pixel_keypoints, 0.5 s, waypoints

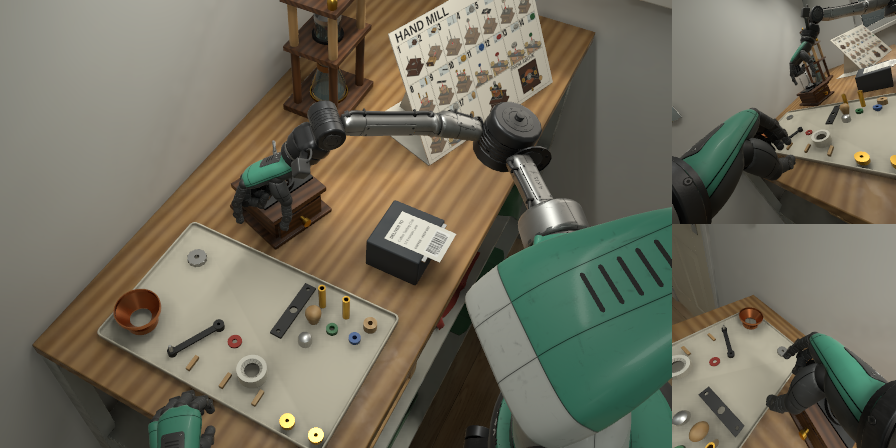R -130 -7 1276, -5 82 57, -98 -15 12, 43, tips 15 7 125, 15 87 126, 6 44 74, -10 40 66, -21 39 60. L -194 298 1091, 14 10 98, 21 97 -13, 16, tips 15 -32 124, 21 -62 125, 4 -62 125, -13 -63 122, -28 -65 109. Base. Camera 2004, -1 -63 -78

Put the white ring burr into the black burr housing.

R414574446434664447396650451t500497500i500502500m500500500r500500501l500500500 L344813500373811500369772500t500500500i500500500m500499500r500499500l500501500 B500500500
